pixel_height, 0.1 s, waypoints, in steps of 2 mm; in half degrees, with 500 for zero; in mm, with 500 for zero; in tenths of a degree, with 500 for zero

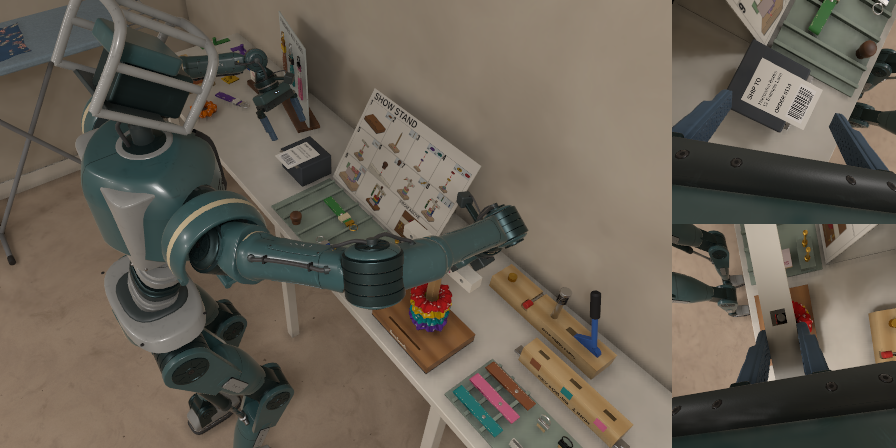R 227 883 737, -29 88 38, 80 0 60, 30. L -148 988 1335, 39 86 -32, -64 0 -77, 110. Base. Camera 1932, 0 72 69, 100 1 0

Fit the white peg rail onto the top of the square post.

R447260521499501501470 L287126472 B500500500
